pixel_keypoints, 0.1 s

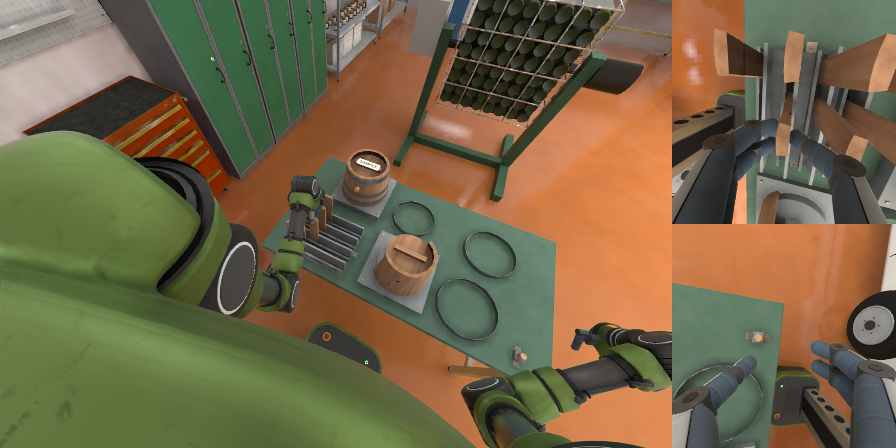R 695 384 630, 11 76 64, -26 64 -72, 59, tips 0 -39 145, 12 37 146, -12 37 146. L -94 -24 964, -10 66 75, 46 -64 62, 10, tips 0 13 146, 12 -14 147, -12 -13 147. Base. Camera 1003, 0 -51 -86

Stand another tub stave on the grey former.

R773675500736678505753729495t500500500i500500500m500500500 L479456486479486484477489492t500488494i500509496m500509496 B500500500
